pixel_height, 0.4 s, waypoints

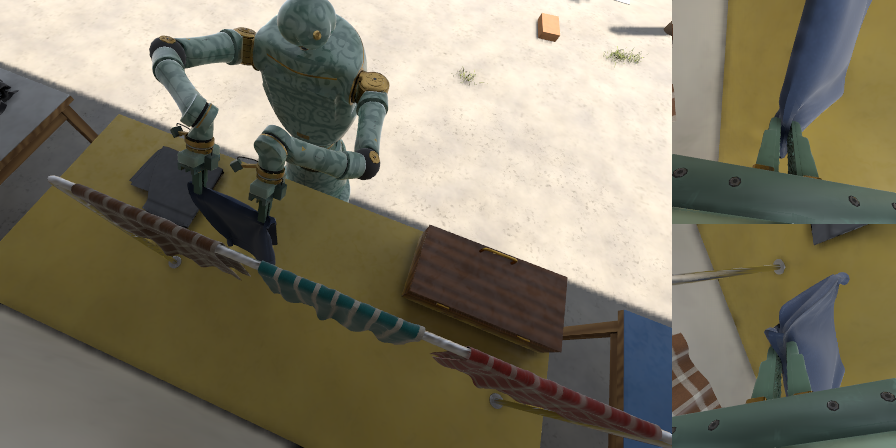R -332 763 430, -20 85 -49, 31 53 79, 8. L -149 766 351, -20 85 -49, 32 53 79, 10. Base. Camera 1073, 6 92 40, 100 -6 0

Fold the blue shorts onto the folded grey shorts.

R199187310500500500497 L262214308500500500496 B497419501
